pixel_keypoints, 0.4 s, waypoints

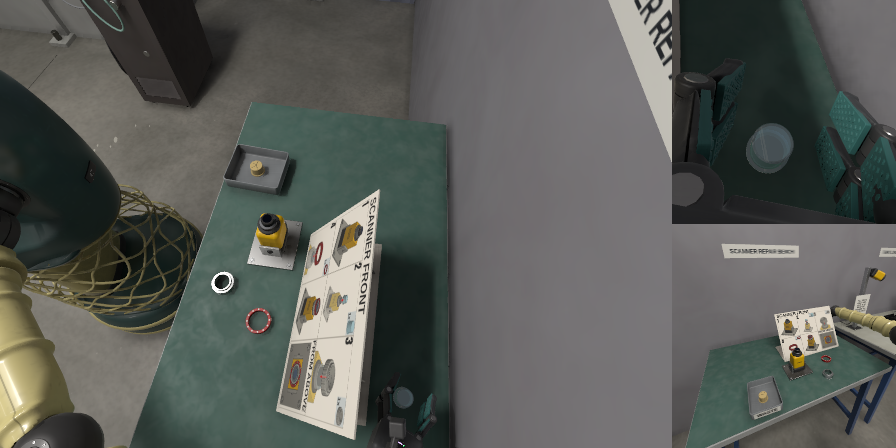R 148 346 662, 42 -37 83, 86 47 -22, 66. Camera 813, 2 -45 -89

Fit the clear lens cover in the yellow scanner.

R554837546551739538588776540
